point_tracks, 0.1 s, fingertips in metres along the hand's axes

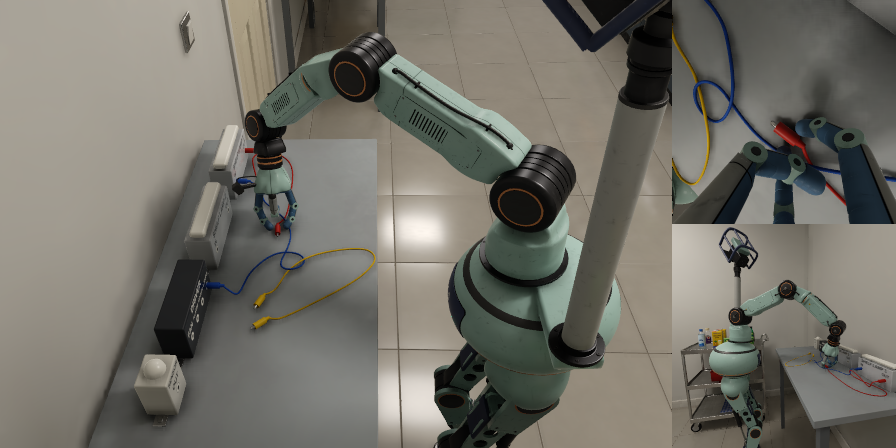R -145 5 1441, 7 94 34, -5 -33 94, 34, tips 0 28 102, 18 13 147, -21 12 147. Base. Camera 982, -4 -74 -67
0: (270.8, 177.6, 1.401)
1: (275.3, 228.6, 1.416)
2: (276.4, 221.2, 1.467)
3 thumb: (0.000, 0.028, 0.102)
4 index: (0.018, 0.013, 0.147)
5 middle: (-0.021, 0.012, 0.147)
base: (0.000, 0.000, 0.000)

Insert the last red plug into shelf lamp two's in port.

0: (271.1, 176.4, 1.414)
1: (275.7, 226.6, 1.432)
2: (276.7, 219.9, 1.478)
4 index: (0.020, 0.008, 0.147)
5 middle: (-0.015, 0.009, 0.146)
